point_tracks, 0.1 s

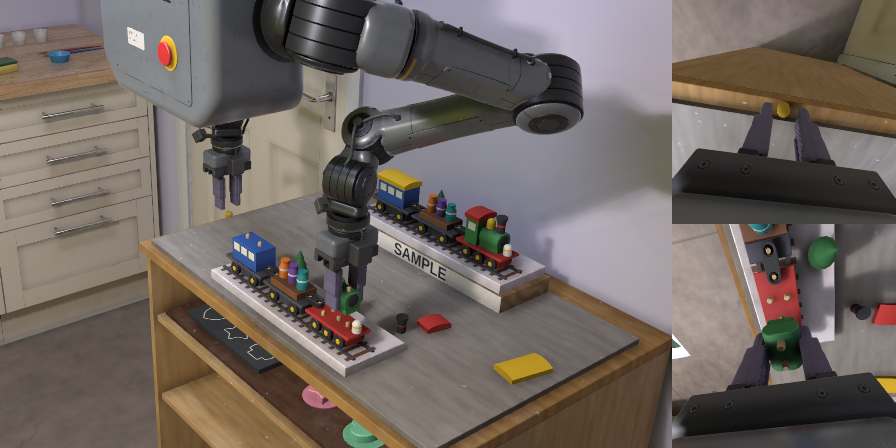R 14 120 1502, -4 90 43, 78 -24 58, 37. L -241 -51 2020, -4 90 43, 78 -24 58, 29. Base. Camera 871, 4 -90 -43
0: (346.6, 230.4, 1.451)
1: (329.9, 300.7, 1.486)
2: (356.7, 290.8, 1.519)
10: (225.9, 149.2, 1.969)
11: (236.0, 197.4, 2.035)
12: (217.2, 202.4, 2.006)
base: (0.000, 0.000, 0.000)

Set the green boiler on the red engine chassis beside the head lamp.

0: (346.3, 234.6, 1.455)
1: (331.3, 303.9, 1.492)
2: (354.8, 295.2, 1.521)
10: (226.3, 155.1, 1.975)
11: (236.3, 203.0, 2.040)
12: (217.6, 208.0, 2.012)
